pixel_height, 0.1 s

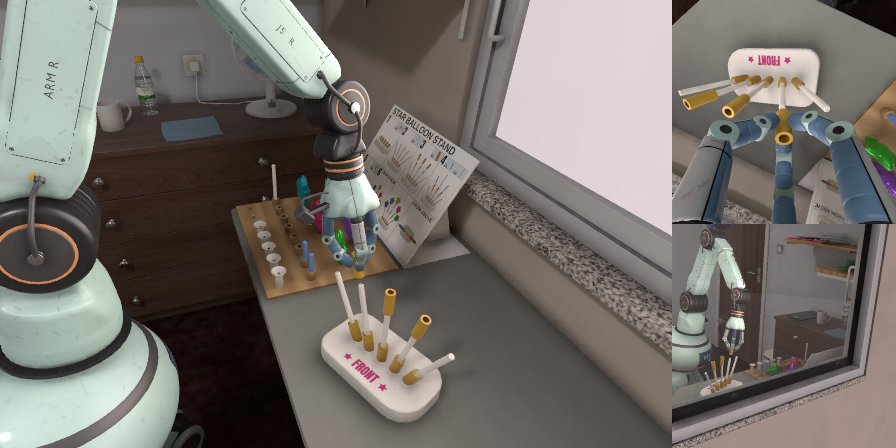R 48 440 553, 17 97 -17, -20 20 96, 11, tips 0 -14 146, 11 6 146, -12 7 146. Base. Camera 652, 2 56 83, 100 -3 0

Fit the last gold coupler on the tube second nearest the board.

R357264203502499499489t500508496i490496495m512492493
